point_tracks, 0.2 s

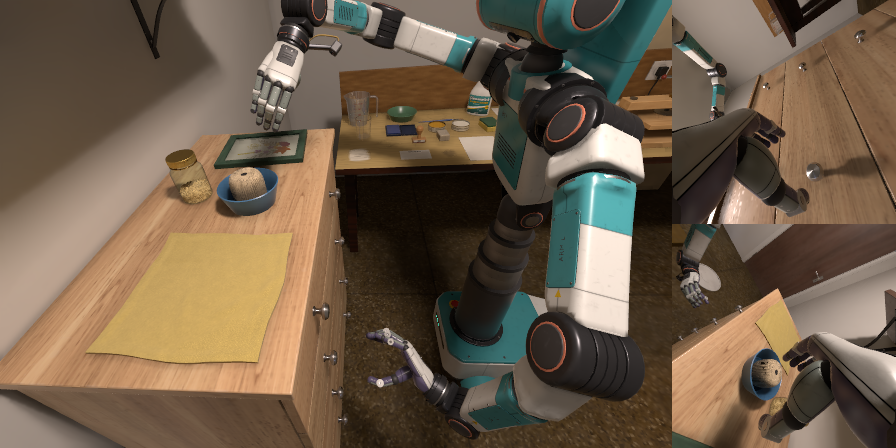R -124 -233 663, -36 69 63, -7 65 -75, 82, tips 14 -1 122, 21 95 121, 4 96 123, -13 96 120, -28 95 102. L 87 315 727, -99 5 14, -1 91 -41, 80, tips 15 -1 122, 22 -95 122, 4 -95 123, -13 -95 119, -28 -95 102. Camera 796, -8 -75 -65
0: (292.8, 58.2, 0.587)
1: (282.5, 106.6, 0.701)
2: (272.5, 124.9, 0.624)
3: (0.014, -0.001, 0.122)
4: (0.021, 0.095, 0.121)
5: (0.004, 0.096, 0.123)
6: (-0.013, 0.096, 0.120)
7: (-0.028, 0.095, 0.102)
10: (423.8, 356.4, 0.710)
11: (372.6, 379.5, 0.706)
12: (370.9, 333.7, 0.747)
13: (0.015, -0.001, 0.122)
14: (0.022, -0.095, 0.122)
15: (0.004, -0.095, 0.123)
16: (-0.013, -0.095, 0.119)
17: (-0.028, -0.095, 0.102)

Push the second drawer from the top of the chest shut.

0: (291.9, 58.3, 0.587)
1: (281.7, 106.7, 0.701)
2: (271.6, 125.0, 0.624)
3: (0.015, -0.001, 0.122)
5: (0.004, 0.097, 0.123)
6: (-0.013, 0.097, 0.120)
10: (423.3, 356.6, 0.710)
11: (372.1, 379.8, 0.706)
12: (370.4, 334.0, 0.747)
17: (-0.028, -0.094, 0.102)
